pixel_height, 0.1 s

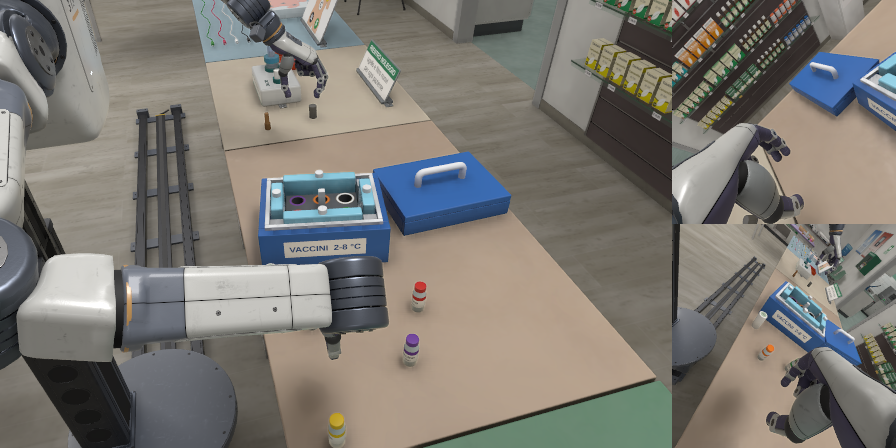R -11 579 459, 0 100 1, -7 -1 100, 22, tips 15 21 125, 15 73 125, 7 44 74, -10 40 66, -21 38 59. L -84 535 1141, 0 100 0, -100 0 -8, 52, tips 15 -13 125, 24 -80 125, 6 -80 125, -10 -40 66, -21 -39 59. Base. Camera 728, -1 64 77, 100 1 0

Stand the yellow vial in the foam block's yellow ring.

R334380116500500500501i500500500m500500500r500500500l501500500 L302091193500500500499t500500500i500500500m500499500r500500499l500500500 B500500500
